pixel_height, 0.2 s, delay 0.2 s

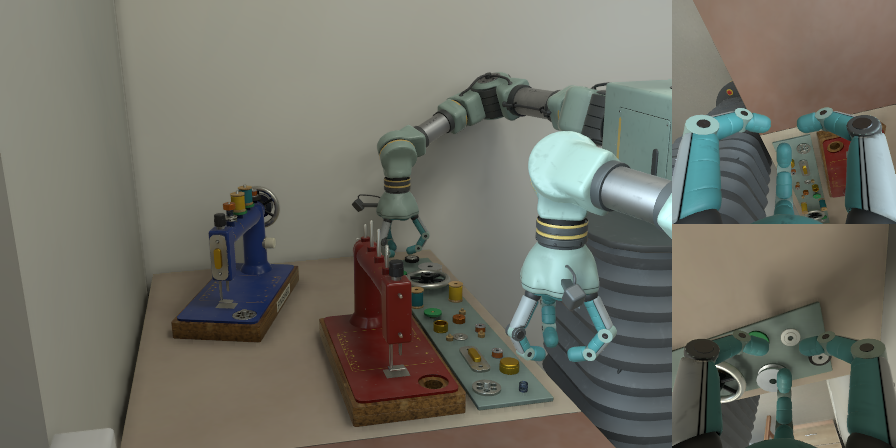R 123 556 1611, 0 100 0, 63 0 77, 37, tips 0 -27 133, 23 13 133, -23 14 132. L 260 433 845, 0 100 0, -91 0 -40, 33, tips 0 24 133, 21 -12 132, -21 -12 132. Base. Camera 600, -1 29 96, 100 3 0

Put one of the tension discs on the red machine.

R397261020501495500499t500499500i500499500m500500500 L553354168500500500501t500500500i500500500m500500500 B500500500
